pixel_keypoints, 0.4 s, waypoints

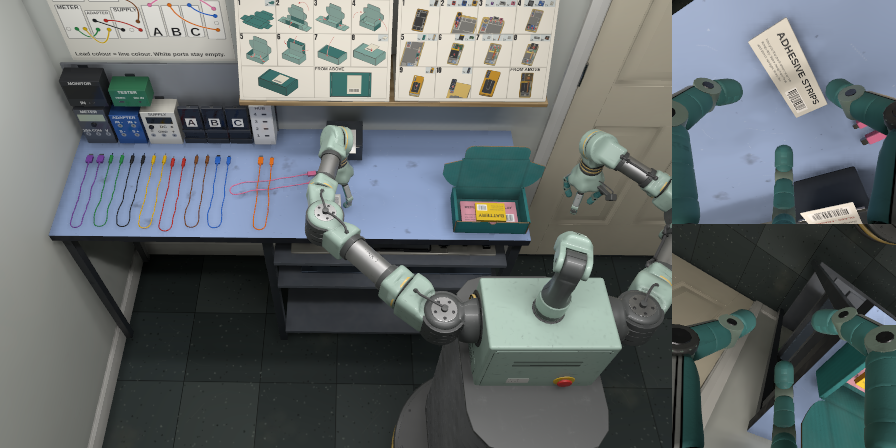R 700 -66 1859, 8 57 82, -100 6 6, 52, tips 0 -34 147, 29 17 147, -29 17 147. L 5 -91 1941, 1 57 82, -100 5 -2, 74, tips 0 45 146, 39 -23 146, -39 -22 146. Base. Camera 2421, -1 -57 -82

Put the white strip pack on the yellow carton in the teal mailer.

R749426500753463500725466500t500500500i500500500m499501501 L500437529484475528517472527t500502500i502499500m500500500 B500500500
